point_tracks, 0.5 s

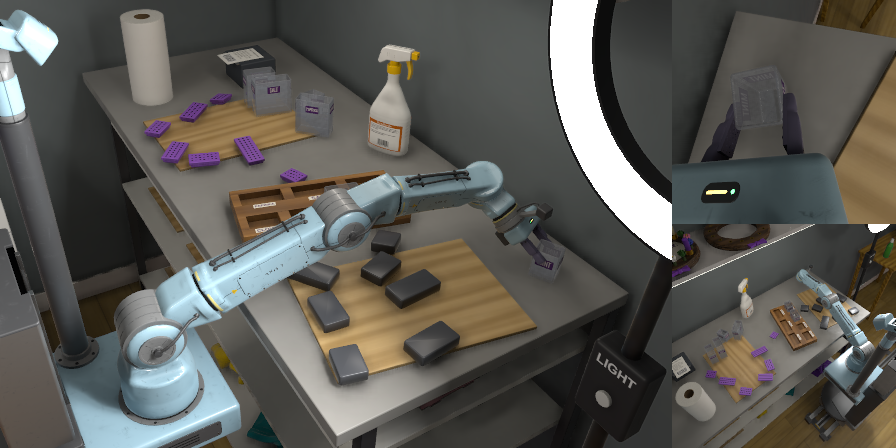R 427 68 1418, 63 77 4, -54 48 -69, 46. Base. Camera 936, 3 -81 -59
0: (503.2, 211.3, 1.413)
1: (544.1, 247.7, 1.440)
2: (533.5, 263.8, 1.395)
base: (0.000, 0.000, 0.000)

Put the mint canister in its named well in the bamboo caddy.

0: (502.2, 202.3, 1.397)
1: (543.3, 239.7, 1.422)
2: (533.2, 254.8, 1.380)
